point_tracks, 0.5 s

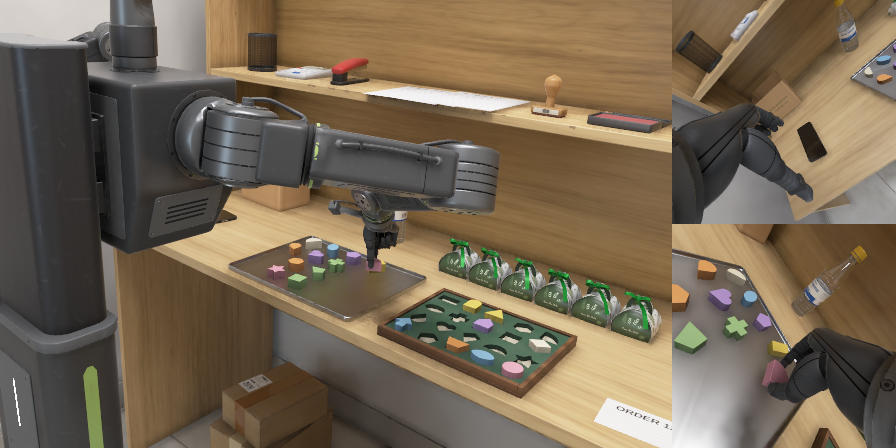R 76 72 1295, -5 94 33, 25 -31 92, 14, tips 12 20 105, 12 55 106, 6 37 56, -8 34 50, -18 33 45. L -404 -233 1428, -5 94 33, -66 22 -72, 81, tips 13 10 103, 18 -89 104, 3 -90 105, -11 -90 102, -24 -88 86. Base. Camera 552, 5 -94 -33
0: (375.8, 202.7, 1.256)
1: (370.3, 261.0, 1.280)
2: (373.5, 255.1, 1.311)
3: (0.012, 0.020, 0.105)
4: (0.012, 0.055, 0.106)
5: (0.006, 0.037, 0.056)
6: (-0.008, 0.034, 0.050)
7: (-0.018, 0.033, 0.045)
10: (155.5, 66.9, 1.389)
11: (138.4, 123.0, 1.392)
12: (176.4, 118.7, 1.464)
13: (0.013, 0.010, 0.103)
14: (0.018, -0.089, 0.104)
15: (0.003, -0.090, 0.105)
16: (-0.011, -0.090, 0.102)
17: (-0.024, -0.088, 0.086)
base: (0.000, 0.000, 0.000)

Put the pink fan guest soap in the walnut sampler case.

0: (452.4, 217.4, 1.163)
1: (443.7, 278.2, 1.194)
2: (447.7, 274.9, 1.210)
3: (0.013, 0.030, 0.103)
4: (0.014, 0.045, 0.104)
5: (0.006, 0.037, 0.054)
6: (-0.008, 0.035, 0.050)
7: (-0.018, 0.034, 0.045)
10: (155.7, 66.7, 1.388)
11: (138.6, 122.8, 1.390)
12: (176.6, 118.5, 1.463)
